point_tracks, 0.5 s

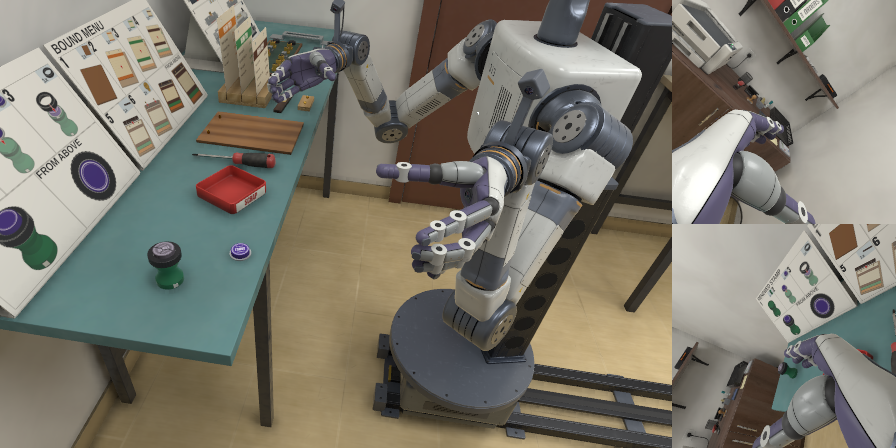R -67 -286 914, 3 63 -78, -99 11 5, 96, tips 15 -12 123, 21 106 124, 4 106 125, -13 107 122, -28 104 102. L 70 -21 465, -97 9 -24, -23 -64 73, 96, tips 15 12 123, 21 -106 124, 4 -106 125, -13 -107 122, -28 -104 102. Base. Camera 599, 7 -77 -63
0: (302.8, 57.5, 1.007)
1: (330.2, 75.2, 0.911)
2: (272.3, 82.3, 0.917)
3: (0.015, -0.012, 0.123)
4: (0.021, 0.106, 0.124)
5: (0.004, 0.106, 0.125)
6: (-0.013, 0.107, 0.122)
7: (-0.028, 0.104, 0.102)
10: (509.1, 194.0, 0.493)
11: (386.2, 170.4, 0.507)
12: (426.3, 240.7, 0.422)
13: (0.015, 0.012, 0.123)
14: (0.021, -0.106, 0.124)
15: (0.004, -0.106, 0.125)
16: (-0.013, -0.107, 0.122)
17: (-0.028, -0.104, 0.102)
base: (0.000, 0.000, 0.000)

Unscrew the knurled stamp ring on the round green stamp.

0: (303.2, 57.2, 1.008)
1: (330.6, 74.9, 0.912)
2: (272.8, 81.9, 0.918)
10: (509.5, 192.8, 0.494)
11: (386.8, 169.4, 0.508)
12: (427.1, 239.2, 0.423)
base: (0.028, -0.006, 0.113)
